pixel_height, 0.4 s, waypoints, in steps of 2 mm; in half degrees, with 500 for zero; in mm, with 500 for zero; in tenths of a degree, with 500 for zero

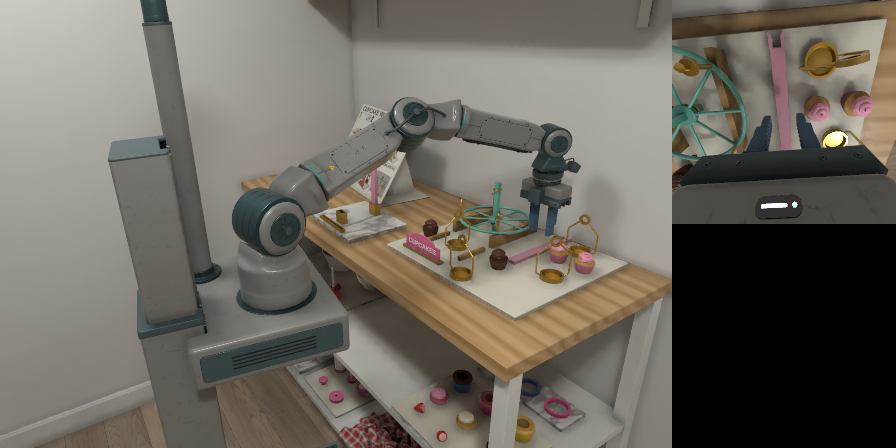R 491 525 1141, 1 100 0, 52 -1 -85, 35. Base. Camera 1464, -2 39 92, 100 5 0

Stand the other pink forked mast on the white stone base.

R537247441501500500500 B500500500
